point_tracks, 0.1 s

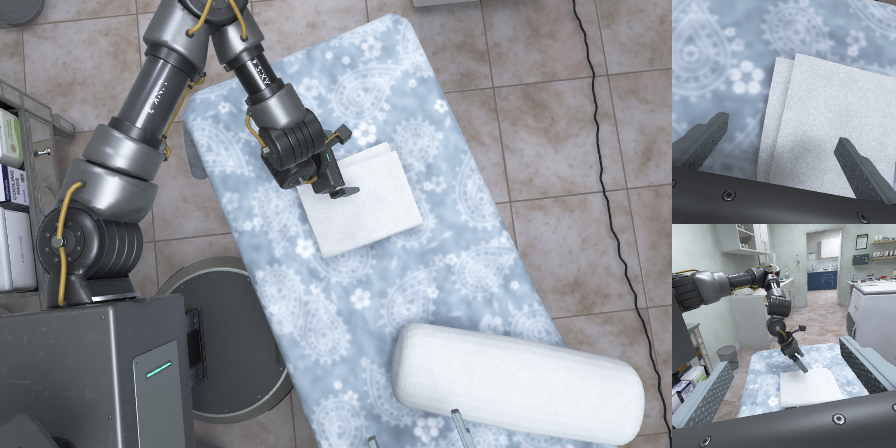R 109 287 673, -34 -93 16, 93 -36 -11, 110. L 15 -126 1026, 47 -9 88, 35 93 -9, 110. Camera 1872, 0 -9 -100
0: (447.2, 521.8, 0.654)
1: (370.2, 446.8, 0.680)
2: (459.9, 417.4, 0.666)
10: (313.0, 161.7, 0.920)
11: (353.0, 191.7, 1.020)
12: (331.3, 134.3, 1.032)

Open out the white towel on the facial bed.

0: (447.6, 521.2, 0.654)
1: (370.5, 446.1, 0.680)
2: (460.2, 416.7, 0.666)
10: (318.4, 163.6, 0.951)
11: (353.5, 183.8, 1.052)
12: (338.7, 145.3, 1.060)
